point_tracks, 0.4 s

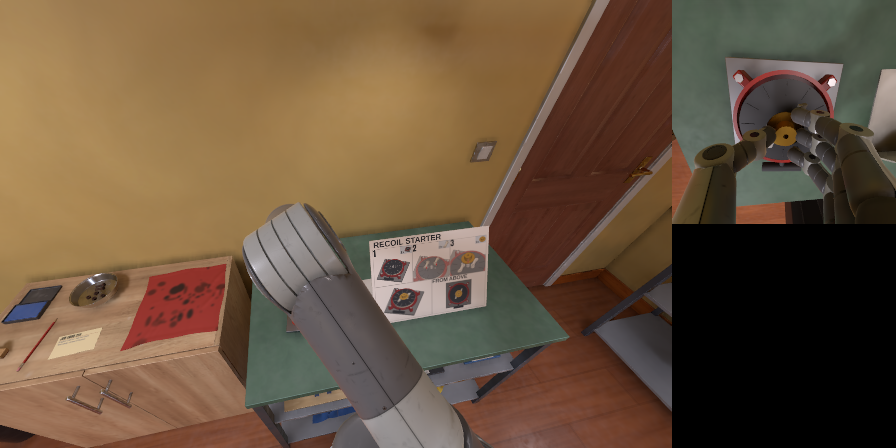R -77 227 885, 5 75 66, 100 -8 2, 24, tips 0 -22 175, 30 18 176, 0 25 178, -30 17 176. Base. Camera 851, 0 -75 -66
0: (308.6, 267.2, 0.805)
1: (306.2, 290.0, 0.884)
2: (318.9, 288.9, 0.885)
3: (0.000, -0.022, 0.175)
4: (0.030, 0.018, 0.176)
5: (0.000, 0.025, 0.178)
6: (-0.030, 0.017, 0.176)
base: (0.000, 0.000, 0.000)

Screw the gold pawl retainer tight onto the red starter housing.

0: (309.5, 266.0, 0.813)
1: (310.4, 286.8, 0.898)
2: (315.5, 291.9, 0.880)
3: (0.000, -0.016, 0.173)
5: (0.000, 0.014, 0.175)
6: (-0.030, 0.018, 0.176)
